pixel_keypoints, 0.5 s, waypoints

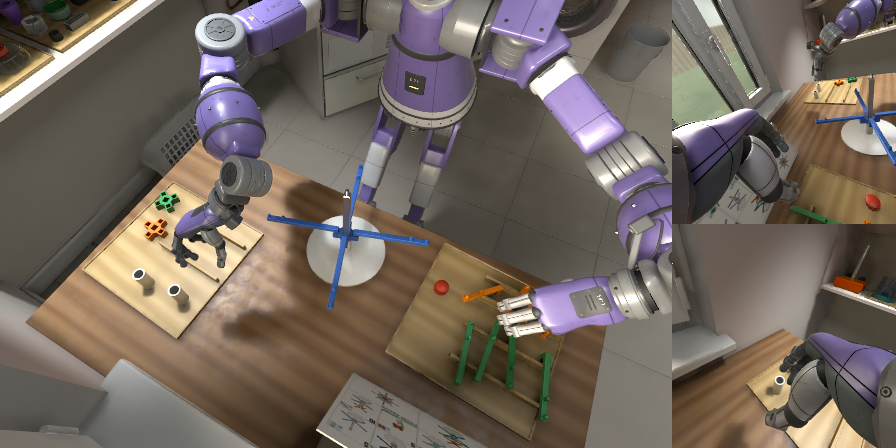R -268 74 777, -4 79 61, -100 -8 4, 49, tips 15 11 125, 22 84 127, 5 67 120, -10 40 66. L 297 131 617, -16 32 93, 96 -19 22, 45, tips 15 -17 124, 21 -77 125, 4 -77 125, -12 -78 122. Base. Camera 918, -1 -51 -86

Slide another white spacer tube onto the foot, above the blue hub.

R356481500389556500345551501t500478499i493521497m501476456r500500499 L739604500701613501665629499t500500500i500500500m500500500r500500500 B500500500
